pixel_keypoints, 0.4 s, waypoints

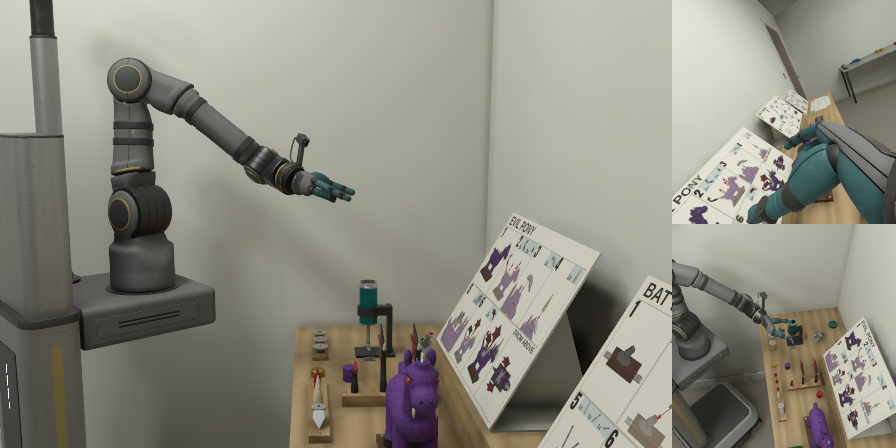R 22 -55 1317, 95 31 -4, -10 17 -98, 52, tips 13 -5 104, 13 83 105, 5 37 62. Base. Camera 540, 0 -99 -15

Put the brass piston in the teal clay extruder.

R447494535502536506494542531t501527499i501473499m500500498 B500500500
